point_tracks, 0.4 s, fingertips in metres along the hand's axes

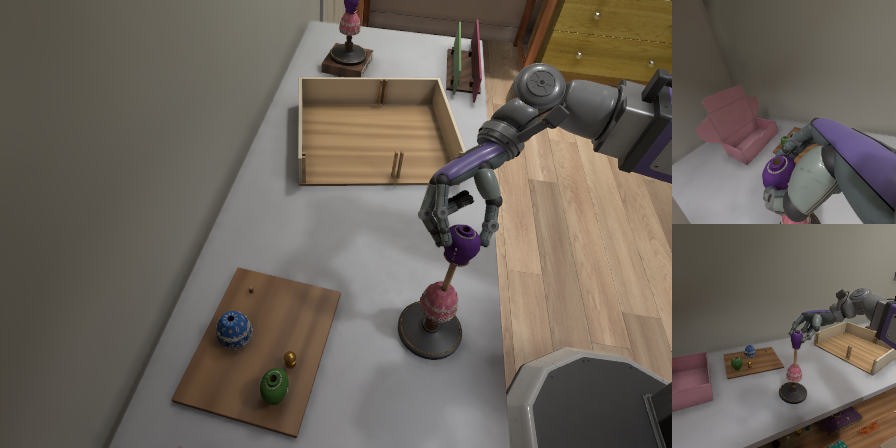R 169 17 636, 0 100 -1, -100 0 -6, 40, tips 16 17 122, 24 69 123, 6 73 123, -8 29 64, -17 31 56. Camera 730, 4 -66 -75
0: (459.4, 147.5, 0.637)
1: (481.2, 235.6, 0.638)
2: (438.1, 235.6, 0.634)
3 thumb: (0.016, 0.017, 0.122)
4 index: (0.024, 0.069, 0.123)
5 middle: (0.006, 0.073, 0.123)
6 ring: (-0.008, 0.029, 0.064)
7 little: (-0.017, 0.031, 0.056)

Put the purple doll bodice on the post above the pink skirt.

0: (456.6, 155.3, 0.647)
1: (472.7, 242.0, 0.647)
2: (440.9, 242.1, 0.644)
3 thumb: (0.016, 0.027, 0.120)
4 index: (0.023, 0.066, 0.122)
5 middle: (0.006, 0.066, 0.121)
7 little: (-0.017, 0.031, 0.057)
